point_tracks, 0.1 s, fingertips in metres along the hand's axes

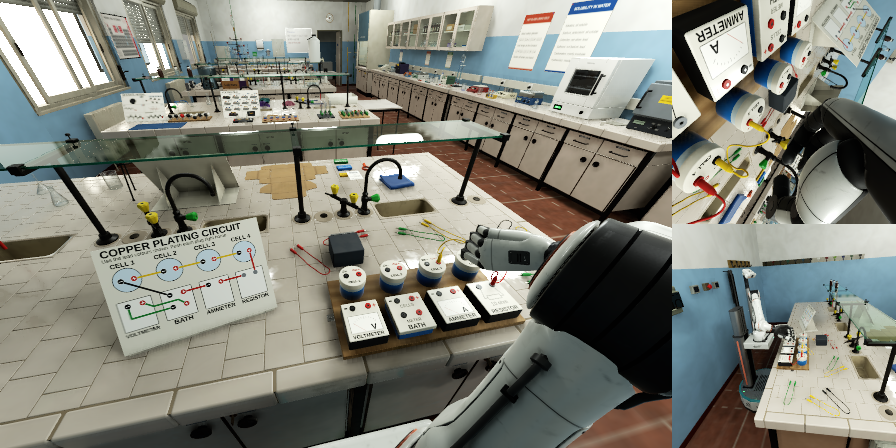R 430 59 739, 11 -23 97, -98 14 15, 7, tips 24 47 154, 25 87 157, 9 61 105, -14 57 94, -30 55 84. Base. Camera 1599, 0 -81 -58
0: (501.2, 257.7, 0.624)
1: (484.5, 242.3, 0.738)
2: (475.0, 243.5, 0.741)
3 thumb: (0.024, 0.047, 0.154)
4 index: (0.025, 0.087, 0.157)
5 middle: (0.009, 0.061, 0.105)
6 ring: (-0.014, 0.057, 0.094)
7 little: (-0.030, 0.055, 0.084)
base: (0.000, 0.000, 0.000)

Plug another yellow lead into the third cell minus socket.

0: (502.1, 242.0, 0.630)
1: (483.1, 226.7, 0.744)
2: (474.2, 230.3, 0.748)
5 middle: (0.009, 0.062, 0.105)
6 ring: (-0.015, 0.057, 0.094)
7 little: (-0.030, 0.056, 0.085)
